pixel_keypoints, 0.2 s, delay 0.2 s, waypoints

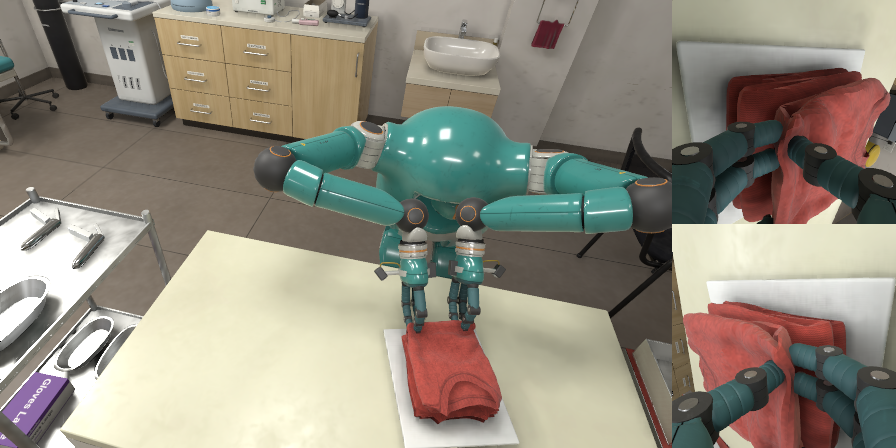R 172 216 846, 6 100 4, -7 -4 100, 1, tips 0 -7 143, 12 11 146, -12 11 146. L 274 212 857, -8 100 4, 10 5 -99, 2, tips 0 10 143, 12 -8 145, -12 -9 145. Base. Camera 1545, 5 -76 -64

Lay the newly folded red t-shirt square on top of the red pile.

R574566514578651512577649504t500521487i500480490m500480490 L627563516625646511623644504t500477487i500517491m500519490 B500500500
